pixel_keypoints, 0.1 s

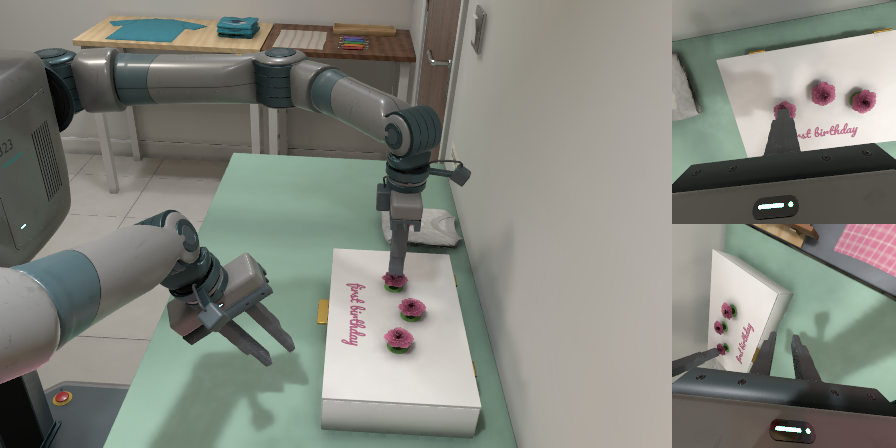R -89 182 850, 45 60 66, -84 54 7, 29. L 106 75 1024, -4 84 54, -4 54 -84, 0. Base. Camera 723, 4 -84 -54

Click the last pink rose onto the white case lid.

R392622500 L565478502 B500500500
